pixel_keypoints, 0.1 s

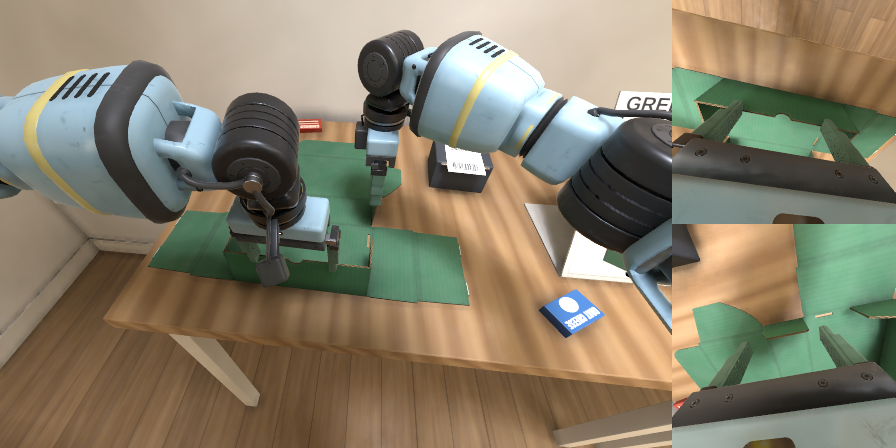R 78 -83 551, 1 67 74, -13 73 -67, 94. L -64 50 426, 2 56 83, -99 -11 10, 109. Base. Head 1 47. Camera 1300, 0 -68 -74

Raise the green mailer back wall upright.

R546359525539416520537472522 L444485538416546528501562528 B500500500 E501500
